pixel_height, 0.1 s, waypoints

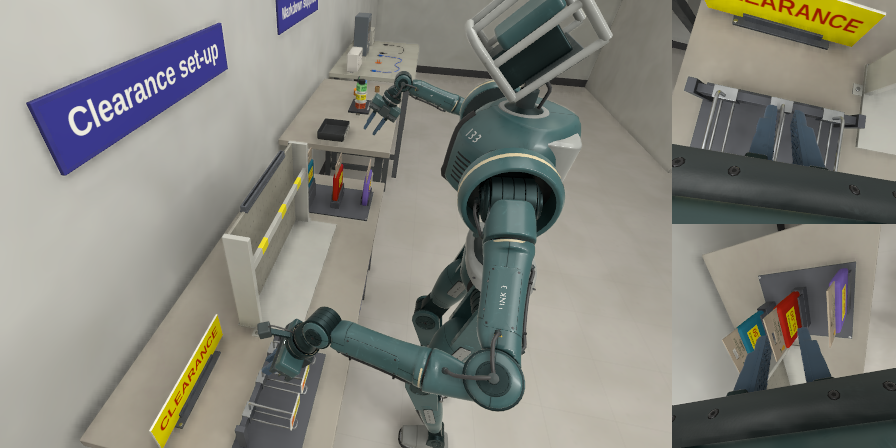R 151 600 1360, -48 88 2, 87 48 -16, 30. L -124 764 460, -56 82 12, 20 -1 98, 17. Base. Camera 900, 2 62 79, 100 -3 0

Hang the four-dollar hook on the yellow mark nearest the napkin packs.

R370128300 L265371103500500500499 B500500500
